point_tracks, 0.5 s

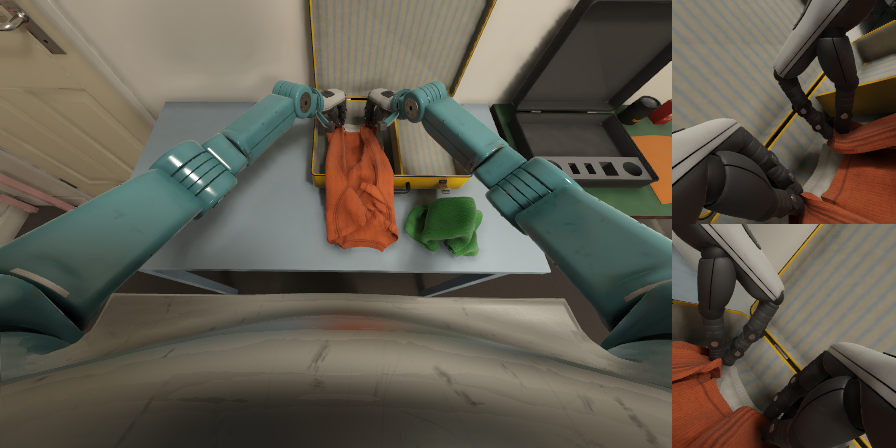R 103 -309 678, -17 22 96, -37 -92 14, 0, tips 15 37 125, 22 52 126, 4 52 126. L 11 -308 679, 20 23 95, -50 86 -10, 0, tips 15 -41 126, 21 -52 126, 5 -50 126. Base. Head 1 66. Camera 554, 0 -41 -91
0: (384.3, 89.5, 0.562)
1: (370.3, 123.6, 0.676)
2: (367.8, 117.9, 0.679)
3: (0.015, 0.037, 0.125)
4: (0.022, 0.052, 0.126)
5: (0.004, 0.052, 0.126)
10: (329.8, 89.8, 0.565)
11: (337.1, 124.1, 0.678)
12: (340.4, 118.7, 0.681)
13: (0.015, -0.041, 0.126)
14: (0.021, -0.052, 0.126)
15: (0.005, -0.050, 0.126)
base: (0.000, 0.000, 0.000)
head: (0.011, 1.151)

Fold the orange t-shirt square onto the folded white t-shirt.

0: (386.9, 89.9, 0.573)
1: (372.1, 120.5, 0.689)
2: (369.8, 114.6, 0.690)
3: (0.016, 0.052, 0.121)
4: (0.021, 0.044, 0.123)
5: (0.004, 0.048, 0.124)
10: (327.7, 90.3, 0.576)
11: (337.1, 120.6, 0.691)
12: (340.3, 114.8, 0.691)
13: (0.016, -0.056, 0.121)
14: (0.020, -0.043, 0.122)
15: (0.004, -0.045, 0.124)
